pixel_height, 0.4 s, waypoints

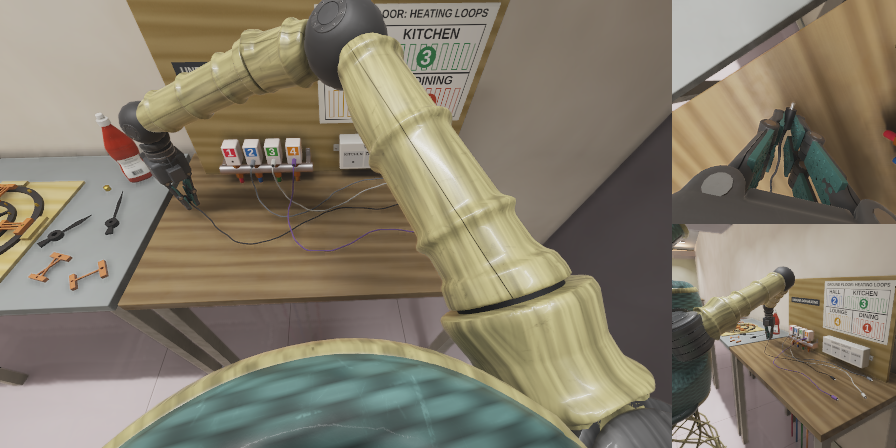R -419 533 551, 0 100 0, 69 0 73, 11. Base. Head -12 49. Camera 595, 0 76 65, 100 0 0

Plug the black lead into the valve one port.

R205183100500550499489 B500500500 E501500
